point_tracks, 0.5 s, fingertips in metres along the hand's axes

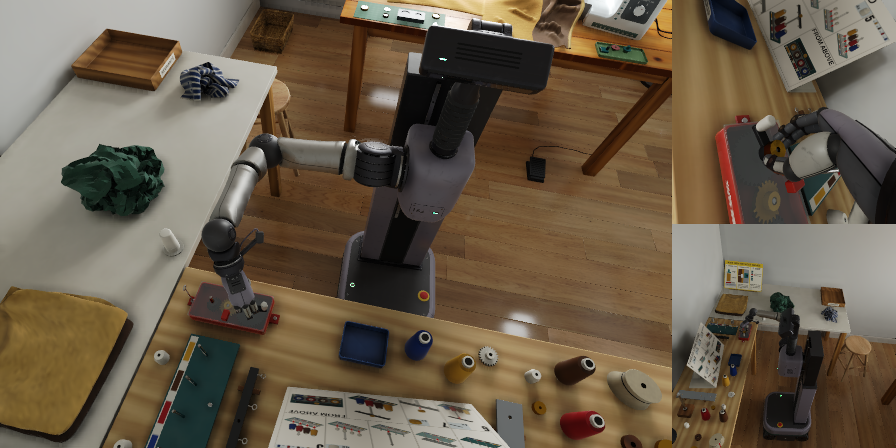R -207 191 932, -5 55 84, 40 78 -49, 18, tips 15 25 104, 20 56 105, 5 55 105, -8 34 50. Base. Camera 1728, 6 -55 -83
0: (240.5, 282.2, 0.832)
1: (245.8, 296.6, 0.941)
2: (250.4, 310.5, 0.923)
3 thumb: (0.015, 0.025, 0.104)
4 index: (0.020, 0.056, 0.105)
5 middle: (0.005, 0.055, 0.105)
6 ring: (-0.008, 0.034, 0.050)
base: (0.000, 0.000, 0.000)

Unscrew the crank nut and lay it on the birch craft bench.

0: (241.1, 282.7, 0.832)
1: (252.5, 295.7, 0.943)
2: (244.5, 312.0, 0.920)
3 thumb: (0.014, 0.022, 0.104)
4 index: (0.020, 0.057, 0.105)
5 middle: (0.005, 0.058, 0.105)
6 ring: (-0.008, 0.034, 0.052)
